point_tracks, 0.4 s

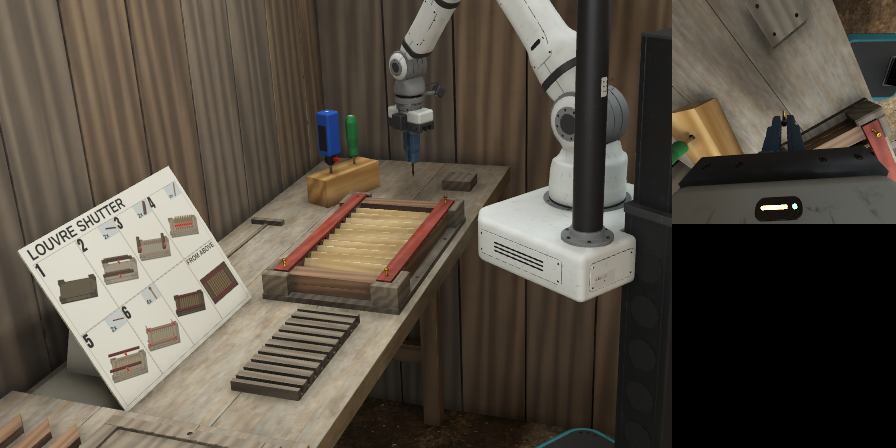R 183 -161 2177, 8 93 37, 61 25 -75, 8. Base. Camera 769, -7 -93 -36
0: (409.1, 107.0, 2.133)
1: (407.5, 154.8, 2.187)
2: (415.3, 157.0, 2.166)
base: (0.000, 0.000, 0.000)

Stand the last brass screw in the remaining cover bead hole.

0: (376.2, 113.0, 2.083)
1: (376.0, 162.2, 2.133)
2: (382.0, 163.8, 2.119)
base: (0.000, 0.000, -0.001)
